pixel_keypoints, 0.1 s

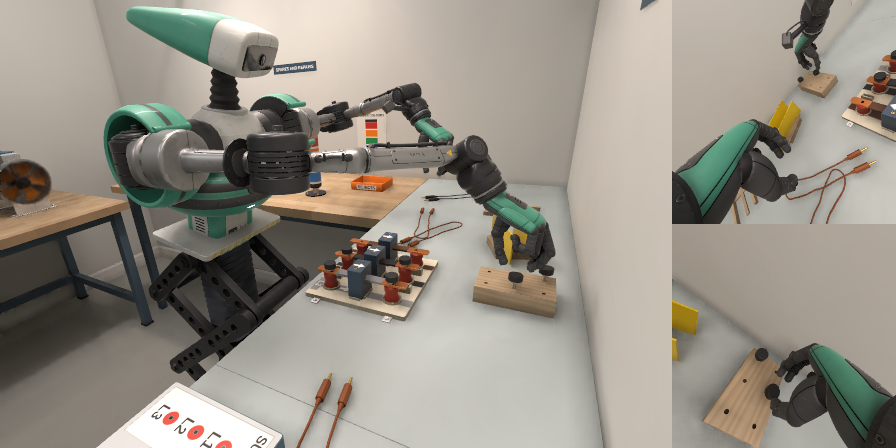R 339 68 667, 6 94 34, 87 12 -48, 32, tips 14 24 124, 24 70 125, 6 70 125, -10 40 66, -22 40 59. L 266 -149 970, 6 93 36, -66 -23 71, 32, tips 15 -24 125, 23 -70 125, 6 -70 125, -10 -40 66, -22 -39 59. Base. Camera 1216, -6 -93 -36

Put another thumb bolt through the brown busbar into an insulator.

R685479511661564513695573509t500500500i500500500m500500500r500500500l500500500 L598349500589415497603419503t500500500i500501500m500500500r500500500l500499500 B500500500
